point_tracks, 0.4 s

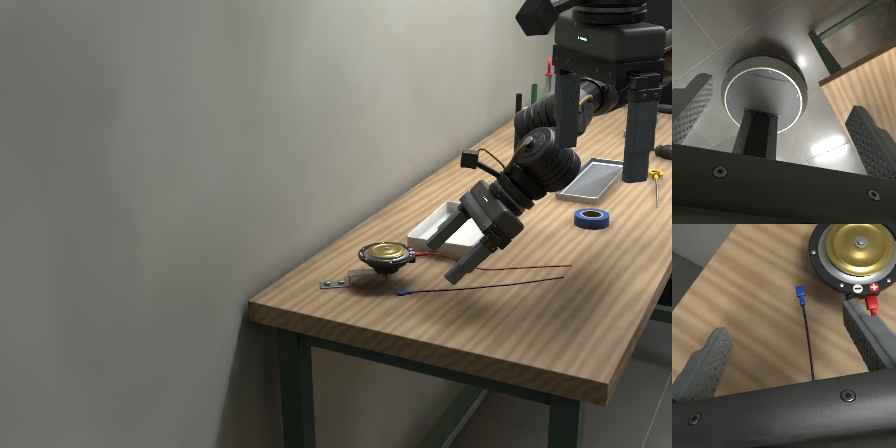R 163 51 1302, -69 69 22, -17 -45 87, 91. L 247 -69 816, 3 93 35, -27 -33 91, 110. Camera 580, -3 -93 -35
0: (501.8, 201.3, 1.275)
1: (454.4, 275.7, 1.253)
2: (433.3, 239.6, 1.350)
10: (607.1, 20.4, 0.774)
11: (562.7, 133.5, 0.875)
12: (637.5, 169.0, 0.757)

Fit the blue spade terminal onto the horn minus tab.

0: (492.7, 209.7, 1.286)
1: (439.8, 273.2, 1.290)
2: (430.7, 257.2, 1.333)
10: (607.2, 20.2, 0.774)
11: (562.7, 133.4, 0.875)
12: (637.5, 168.9, 0.757)
